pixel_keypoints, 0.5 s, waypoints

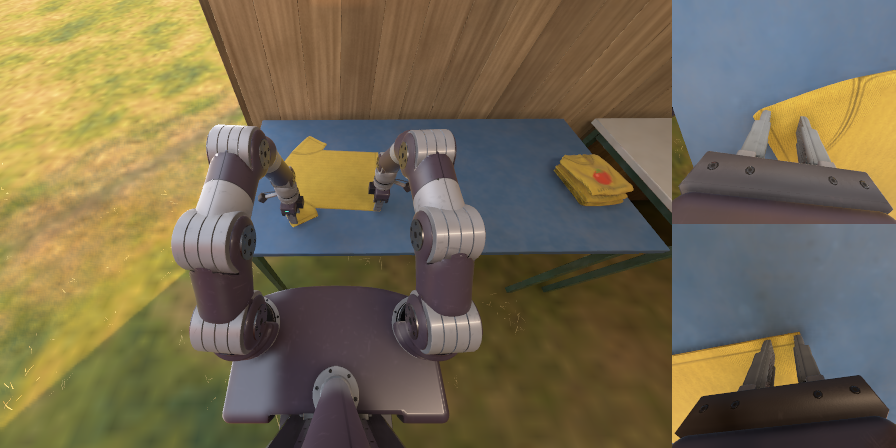R 165 -79 895, 0 50 86, -7 86 -50, 29. L -159 -31 867, 0 49 87, 8 -87 49, 38. Base. Head 0 60. Camera 753, 0 -50 -87

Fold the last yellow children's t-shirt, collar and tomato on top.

R545441503540464499540475506 L453459503459478503457497502 B500500500
